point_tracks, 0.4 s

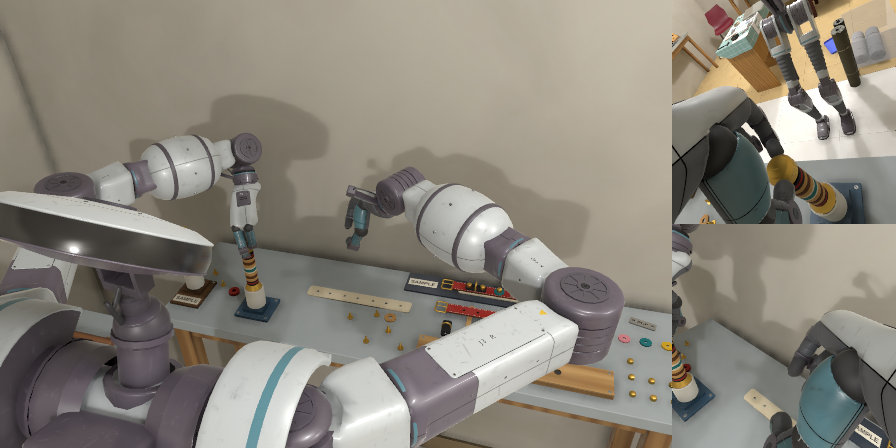R 31 30 1434, -37 77 52, -4 -57 82, 29, tips 24 24 133, 25 93 135, 9 54 92. L -227 65 1538, 7 82 56, -14 -55 82, 16, tips 24 -33 133, 26 -82 135, 9 -56 78. Camera 1934, -7 -82 -57
0: (367.5, 196.0, 1.371)
1: (348.3, 241.8, 1.414)
2: (347.2, 229.7, 1.454)
3: (0.024, 0.024, 0.133)
4: (0.025, 0.093, 0.135)
5: (0.009, 0.054, 0.092)
10: (239.3, 209.4, 1.470)
11: (246.7, 244.3, 1.553)
12: (247.0, 252.4, 1.523)
13: (0.024, -0.033, 0.133)
14: (0.026, -0.082, 0.135)
15: (0.009, -0.056, 0.078)

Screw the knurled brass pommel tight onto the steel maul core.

0: (367.0, 196.4, 1.372)
1: (347.8, 242.2, 1.414)
2: (346.7, 230.1, 1.454)
3: (0.024, 0.024, 0.134)
10: (239.5, 209.8, 1.471)
11: (246.7, 246.5, 1.547)
12: (246.2, 251.3, 1.530)
13: (0.024, -0.040, 0.131)
14: (0.028, -0.073, 0.132)
